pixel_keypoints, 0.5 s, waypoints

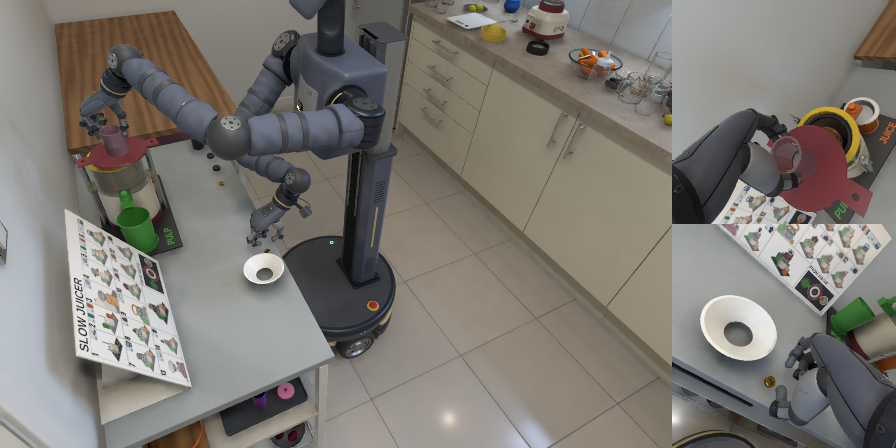R -206 58 1283, -7 73 68, -89 26 -37, 16, tips 17 25 106, 17 69 108, 6 44 74, -10 40 66, -22 39 60. L -581 -237 1116, -3 72 69, 100 1 2, 47, tips 15 -14 124, 24 -77 126, 6 -77 125, -10 -42 56, -22 -41 51. Base. Camera 1718, 4 -72 -69

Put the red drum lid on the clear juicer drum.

R428483500435526499426529501t500500500i500500500m500500500r500500500l501500500 L250283533275348528256346532t503463489i497519496m500519494r500500500l500499500 B500500500
